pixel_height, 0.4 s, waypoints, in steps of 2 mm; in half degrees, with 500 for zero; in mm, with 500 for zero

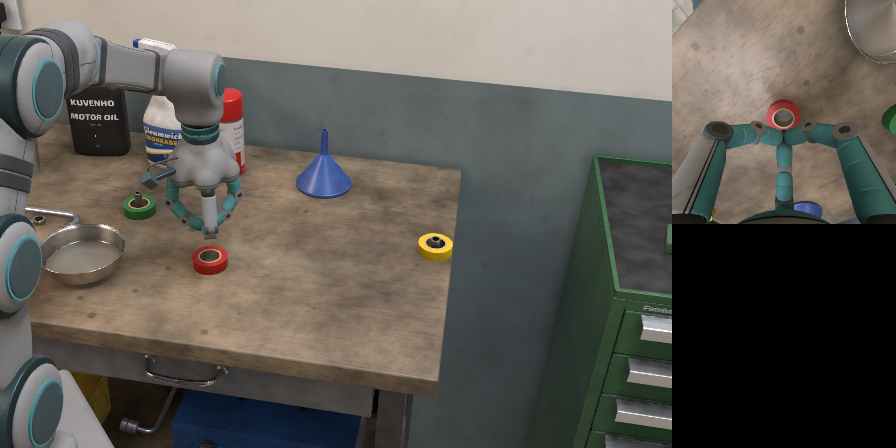R -199 798 1167, 0 100 0, -25 0 97, 4, tips 0 -12 161, 10 5 161, -10 6 161. Camera 1771, 2 56 83, 100 -3 0

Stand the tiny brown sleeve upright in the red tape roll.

R208246469500500500496t500514489i480491482m517488483
